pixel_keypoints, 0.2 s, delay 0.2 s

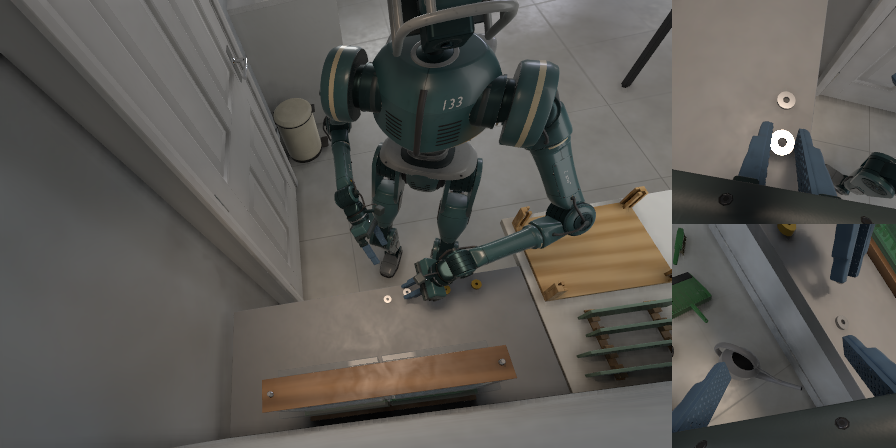R 141 87 1115, 52 82 24, -32 45 -83, 110. L 215 202 1029, -51 48 71, -12 -86 49, 23. Base. Camera 1076, -16 -47 -87

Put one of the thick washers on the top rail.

R524493500 L615576390580594396583610401 B500500500
